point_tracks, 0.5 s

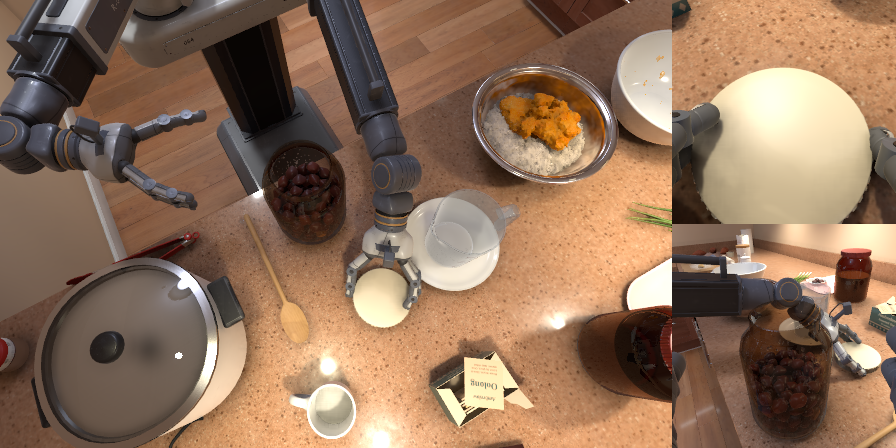R -224 -103 565, 99 4 14, 1 94 -33, 126, tips 0 -75 146, 12 74 147, -12 74 147. L 90 139 720, -5 92 39, -99 -11 13, 101, tips 0 62 145, 12 -50 147, -12 -63 146. Camera 749, -3 -33 -94
0: (106.5, 150.9, 0.548)
1: (195.7, 116.1, 0.589)
2: (184.1, 199.6, 0.540)
3: (0.000, -0.075, 0.146)
4: (0.012, 0.074, 0.147)
5: (-0.012, 0.074, 0.147)
10: (387.2, 238.8, 0.673)
11: (350.0, 289.6, 0.728)
12: (411.8, 298.1, 0.712)
13: (0.000, 0.062, 0.145)
14: (0.012, -0.050, 0.147)
15: (-0.012, -0.063, 0.146)

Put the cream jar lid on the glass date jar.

0: (106.5, 150.8, 0.548)
1: (195.8, 116.0, 0.589)
2: (184.2, 199.5, 0.540)
10: (387.9, 237.0, 0.663)
11: (353.4, 289.1, 0.717)
12: (409.3, 296.8, 0.703)
13: (0.000, 0.057, 0.146)
14: (0.012, -0.051, 0.147)
15: (-0.012, -0.054, 0.147)
